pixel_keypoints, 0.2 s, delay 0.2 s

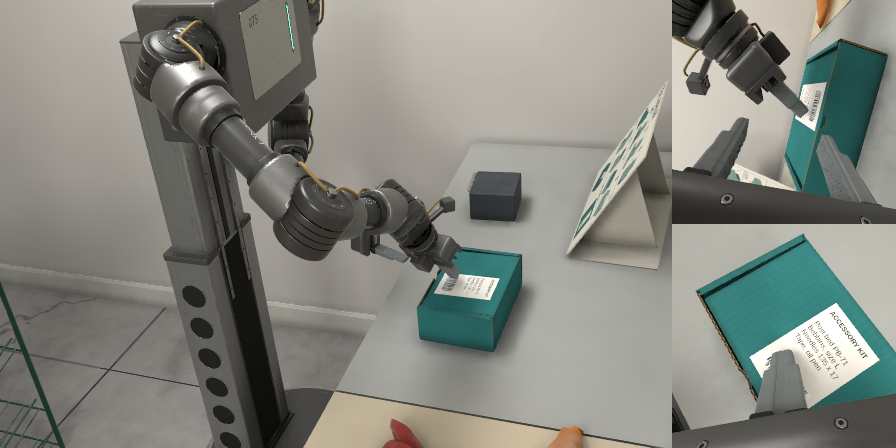R 235 96 1655, 55 52 65, 68 17 -72, 0. L 137 37 1704, 78 32 -54, 3 85 53, 69. Base. Camera 1031, -12 -86 -49

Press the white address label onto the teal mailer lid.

R581547488605589490615594487 L519498500564551500564498500
